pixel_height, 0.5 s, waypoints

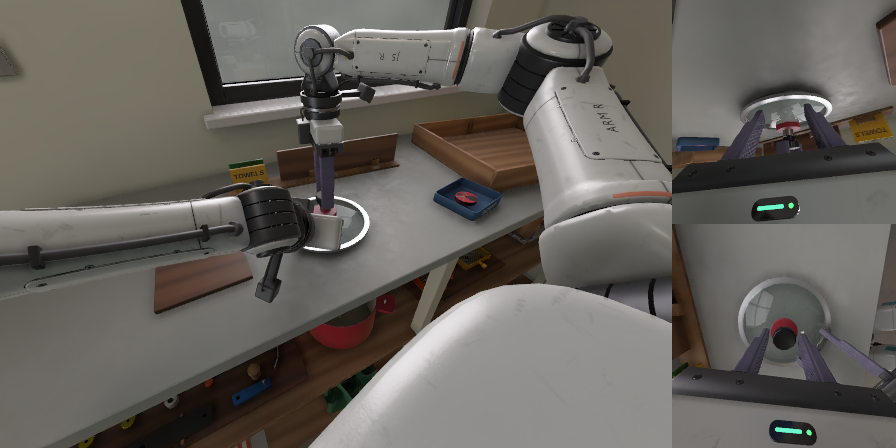R -25 296 462, 0 100 0, 23 0 -97, 52. L -38 341 387, 13 69 71, -98 0 19, 70. Camera 378, 0 63 77, 100 0 0

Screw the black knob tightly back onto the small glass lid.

R324194081499373500500 L317237026497500500500
